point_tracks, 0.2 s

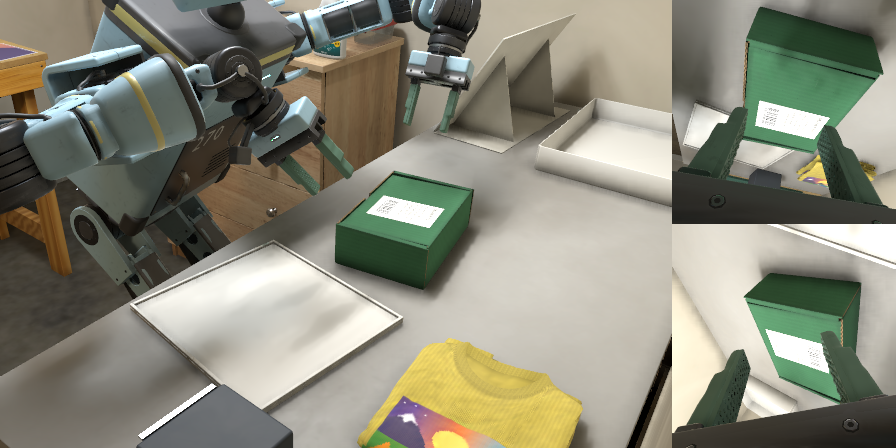R -12 -70 954, 64 64 42, -73 32 61, 60. L 166 -187 1160, -25 97 4, 89 25 -38, 59. Base. Camera 591, 3 -87 -49
0: (273.2, 120.1, 0.903)
1: (346.9, 166.8, 0.929)
2: (308.7, 186.2, 0.978)
10: (442.4, 57.0, 1.155)
11: (446.1, 125.2, 1.144)
12: (405.1, 117.0, 1.175)
base: (0.000, 0.000, 0.000)

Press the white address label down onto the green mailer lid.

done
